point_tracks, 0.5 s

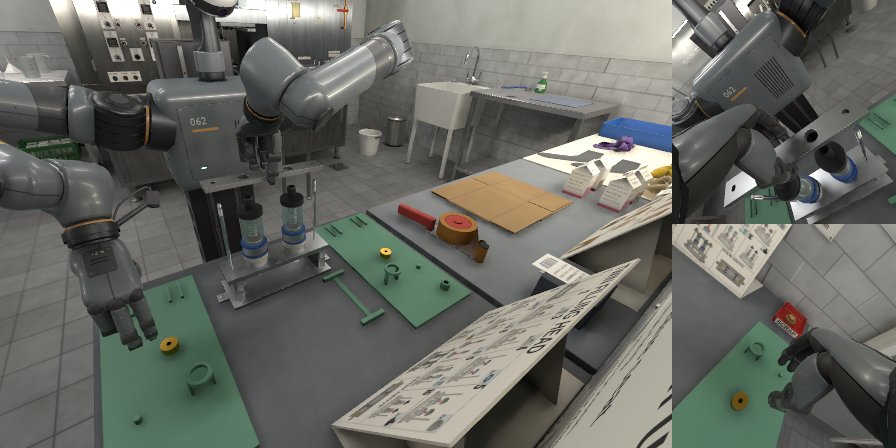R -305 153 474, -3 84 54, 56 46 -69, 42, tips 17 18 124, 26 76 125, 6 76 125, -13 40 67. L -141 -104 613, -3 83 55, 56 47 -68, 30, tips 17 -23 124, 26 -70 125, 6 -70 125, -14 -43 57. Base. Camera 527, 4 -84 -55
0: (112.1, 261.3, 0.410)
1: (137.7, 307.9, 0.496)
2: (142.5, 334.8, 0.453)
3: (0.017, 0.018, 0.124)
4: (0.026, 0.076, 0.125)
5: (0.006, 0.076, 0.125)
6: (-0.013, 0.040, 0.067)
10: (259.2, 109.9, 0.547)
11: (270.6, 176.1, 0.596)
12: (260.4, 167.2, 0.631)
13: (0.017, -0.023, 0.124)
14: (0.026, -0.070, 0.125)
15: (0.006, -0.070, 0.125)
16: (-0.014, -0.043, 0.057)
base: (0.000, 0.000, 0.000)

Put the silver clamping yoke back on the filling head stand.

0: (112.0, 261.3, 0.410)
1: (137.6, 307.9, 0.496)
2: (142.4, 334.7, 0.453)
10: (262.1, 125.1, 0.552)
11: (272.5, 187.8, 0.607)
12: (265.4, 181.0, 0.632)
13: (0.020, -0.046, 0.117)
14: (0.025, -0.057, 0.122)
15: (0.006, -0.060, 0.121)
16: (-0.013, -0.043, 0.057)
